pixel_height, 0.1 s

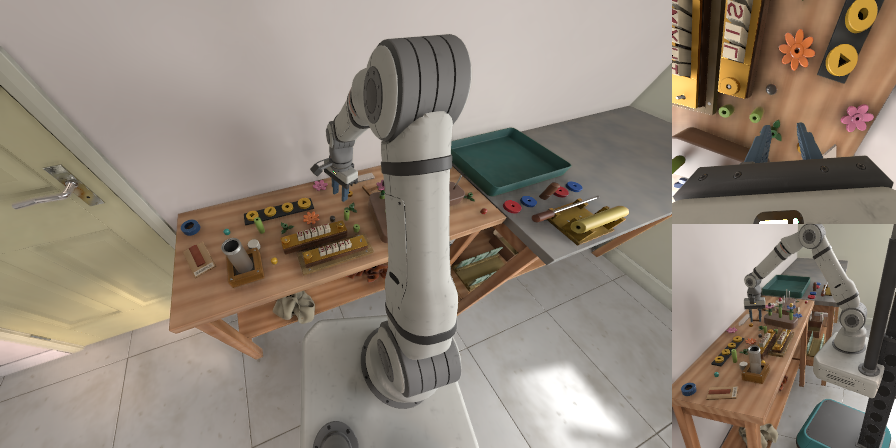R 14 564 568, 0 100 0, -65 0 76, 36. Base. Camera 647, 0 79 61, 100 0 0

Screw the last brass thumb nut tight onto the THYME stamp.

R345185079501486500500 B500500500
